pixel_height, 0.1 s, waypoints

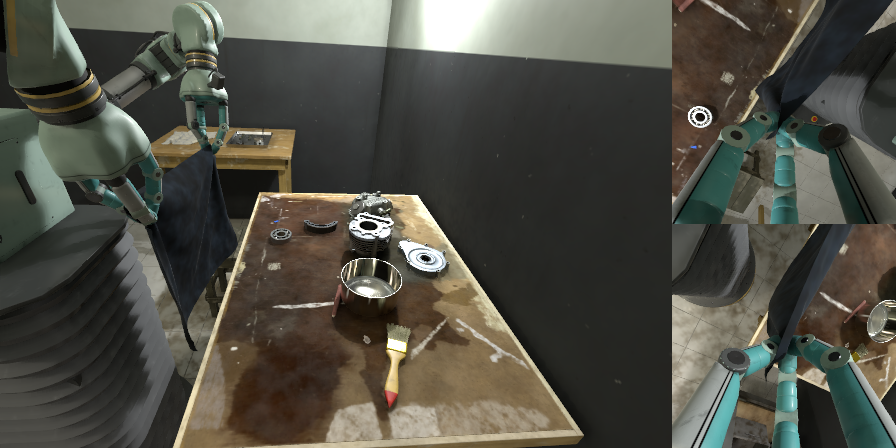R -247 207 359, 1 94 34, 99 -5 11, 0, tips 0 -6 149, 6 3 147, -4 6 147. L -269 208 660, 5 94 -34, -37 -30 -88, 0, tips 0 1 145, 6 -6 150, -7 -3 150. Camera 556, 3 51 86, 100 -5 0

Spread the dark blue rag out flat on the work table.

R142211349500500500546t500533476i465480468m533477466 L207145349500500500549t500475482i462524462m540522462
